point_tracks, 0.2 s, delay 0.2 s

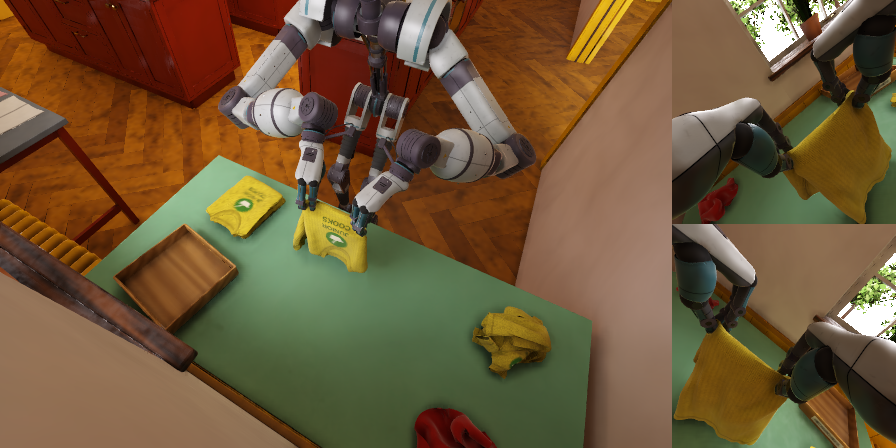R -73 -61 921, -9 76 64, -23 61 -76, 3, tips 21 43 154, 30 66 155, 6 68 155. L 69 6 878, -19 71 68, 66 -42 62, 0, tips 22 -44 154, 32 -66 156, 6 -62 154. Base. Camera 974, 2 -58 -82
0: (311.3, 165.2, 0.844)
1: (310.9, 199.5, 0.930)
2: (308.5, 204.0, 0.912)
3: (0.021, 0.043, 0.154)
4: (0.030, 0.066, 0.155)
5: (0.006, 0.068, 0.155)
10: (371.9, 191.2, 0.797)
11: (362.3, 223.5, 0.884)
12: (357.8, 226.6, 0.872)
13: (0.022, -0.044, 0.154)
14: (0.032, -0.066, 0.156)
15: (0.006, -0.062, 0.154)
base: (0.000, 0.000, 0.000)

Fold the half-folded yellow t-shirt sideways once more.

0: (307.6, 160.0, 0.815)
1: (307.2, 196.4, 0.899)
2: (305.0, 200.3, 0.884)
3: (0.024, 0.069, 0.145)
4: (0.029, 0.049, 0.148)
5: (0.006, 0.059, 0.151)
10: (372.0, 187.4, 0.767)
11: (361.7, 221.5, 0.854)
12: (357.2, 224.6, 0.841)
13: (0.024, -0.070, 0.145)
14: (0.029, -0.048, 0.148)
15: (0.007, -0.056, 0.151)
